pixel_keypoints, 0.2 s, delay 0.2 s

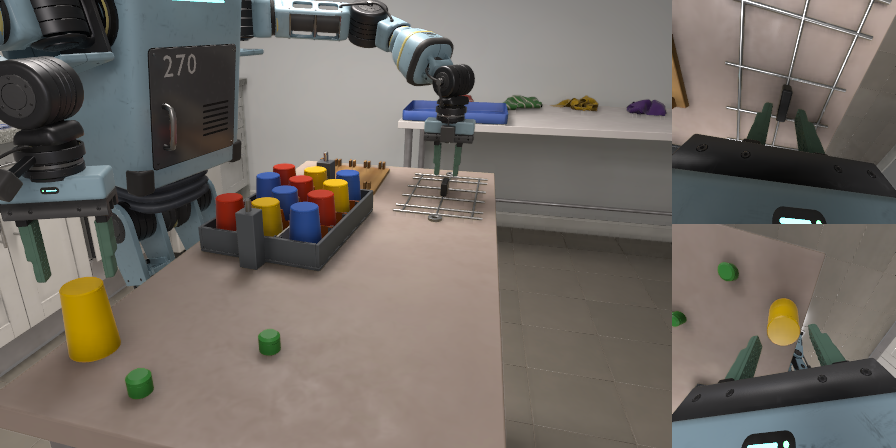R -315 53 596, 0 93 38, -99 6 -15, 66. L 266 -130 1183, 1 92 38, 95 11 -30, 33. Base. Camera 386, -1 -93 -37

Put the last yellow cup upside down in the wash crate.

R224445513282579512208588512 L612344500
